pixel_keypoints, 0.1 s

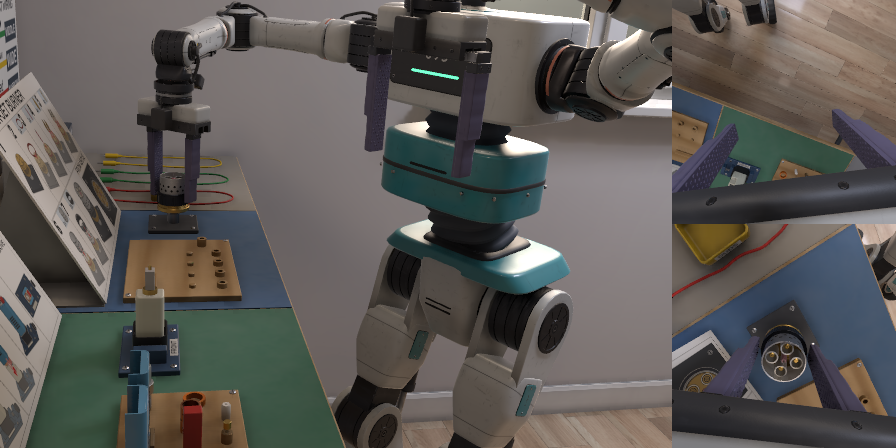R -300 -60 1384, -7 95 32, 89 20 -40, 66. L 96 -85 902, -8 95 32, 68 28 -67, 128. Base. Camera 1323, 8 -95 -32

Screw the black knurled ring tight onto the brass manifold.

R338355500328447494348454506 L590242500
